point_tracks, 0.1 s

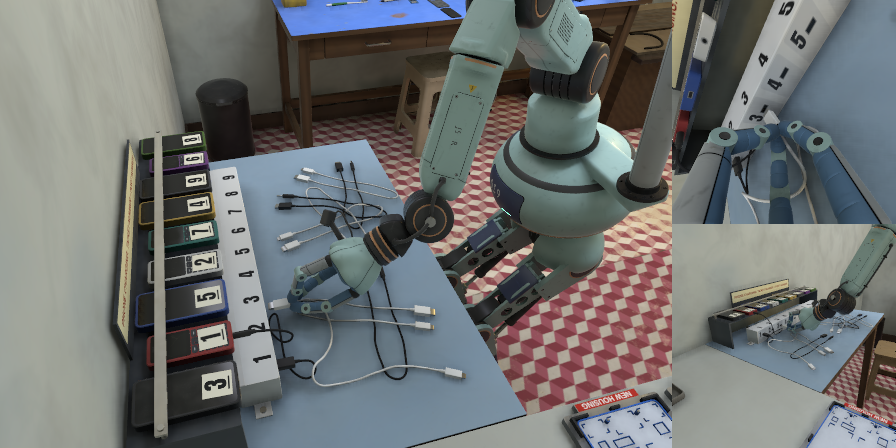R -61 127 828, -80 56 21, 53 52 67, 4, tips 0 -14 143, 7 -4 148, -7 -4 148. Base. Camera 672, 0 -75 -66
0: (357.3, 260.5, 0.803)
1: (293.5, 297.1, 0.820)
2: (302.0, 303.3, 0.836)
3: (0.000, -0.014, 0.143)
4: (0.007, -0.004, 0.148)
5: (-0.007, -0.004, 0.148)
base: (0.000, 0.000, 0.000)

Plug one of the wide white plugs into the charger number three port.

0: (355.7, 260.8, 0.804)
1: (288.2, 294.5, 0.814)
2: (303.3, 305.7, 0.842)
3: (0.000, -0.008, 0.139)
4: (-0.022, -0.013, 0.128)
5: (0.022, -0.012, 0.128)
